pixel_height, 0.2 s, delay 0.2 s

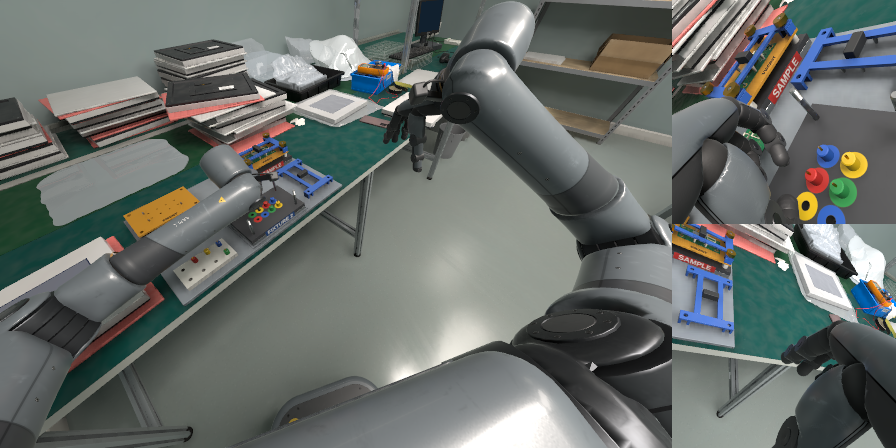R 147 263 441, 0 100 0, -29 0 96, 96, tips 17 -13 122, 29 106 123, 6 107 125, -18 107 121. L -235 456 493, -1 100 3, 24 3 -97, 14, tips 17 -24 108, 26 -66 109, 6 -43 74, -13 -40 66. Base. Camera 526, 0 75 66, 100 0 0

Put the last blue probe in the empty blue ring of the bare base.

R402149264500500500500 L229214085500497500499t500499500i500500500m500500500r500500500 B500500500
